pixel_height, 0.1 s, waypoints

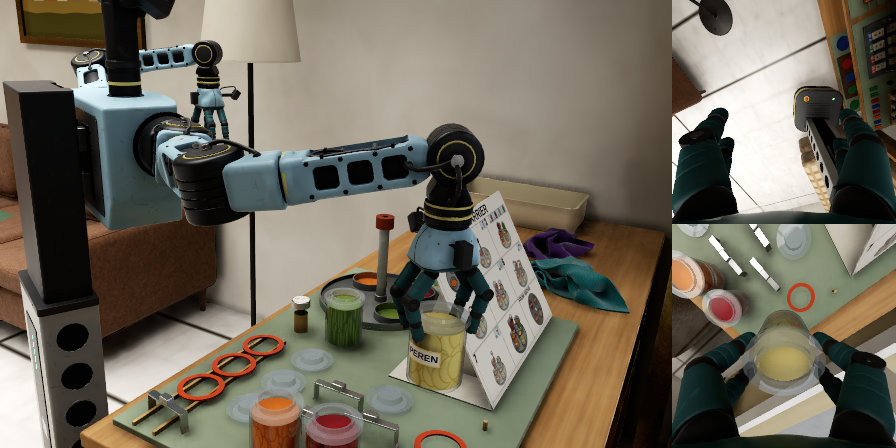R 144 363 719, 0 100 -1, 94 0 35, 56, tips 19 -35 130, 19 36 131, -19 38 131, -19 -38 131. L -332 301 1653, 0 100 0, 57 0 -82, 112, tips 19 66 131, 19 -66 131, -19 -66 131, -19 66 131. Base. Camera 611, 1 31 95, 100 -3 0

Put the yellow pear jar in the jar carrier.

R418277283501486500485t499530492i500453480m500452481r500548481 L209137310500500500500 B500500500
